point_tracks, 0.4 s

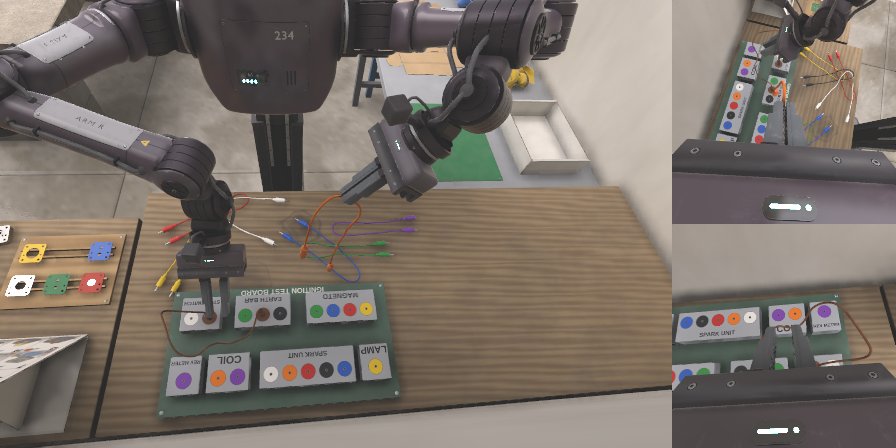R -220 159 645, -1 96 27, -99 3 -12, 18. L 22 -45 520, -70 48 52, -24 -85 47, 2. Base. Camera 1722, 9 -49 -87
0: (210.8, 247.5, 0.613)
1: (227.1, 307.7, 0.647)
2: (206.2, 308.8, 0.643)
10: (415.3, 144.8, 0.457)
11: (347.6, 187.0, 0.525)
12: (351.4, 198.9, 0.514)
base: (0.000, 0.000, 0.000)

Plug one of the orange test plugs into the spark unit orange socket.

0: (211.0, 247.4, 0.613)
1: (227.3, 307.5, 0.648)
2: (206.4, 308.7, 0.643)
10: (379.1, 187.2, 0.424)
11: (308.1, 226.6, 0.485)
12: (311.2, 239.0, 0.476)
